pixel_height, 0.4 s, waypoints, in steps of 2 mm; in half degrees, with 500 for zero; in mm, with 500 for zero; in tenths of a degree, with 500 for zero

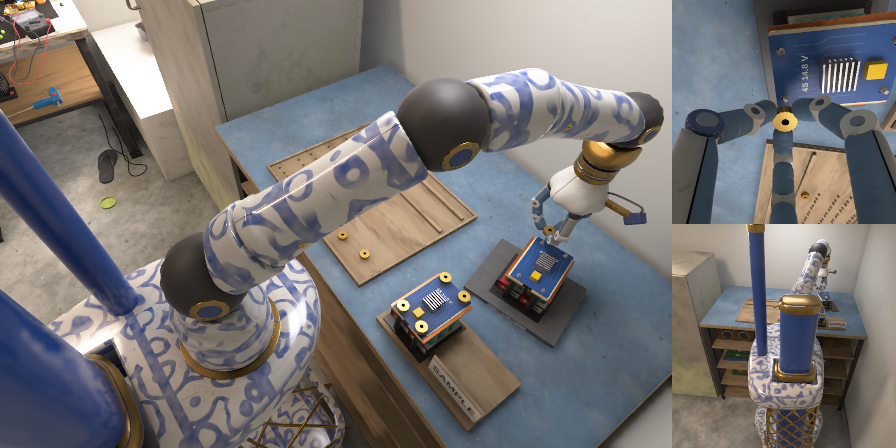R 408 612 467, -1 100 0, -97 -1 -23, 16, tips 0 -15 146, 15 8 146, -15 7 147. Base. Camera 1597, 1 79 61, 100 -2 0

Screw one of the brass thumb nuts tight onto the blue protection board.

R547234484500500500485t499506497i492496496m509495496 B500500500
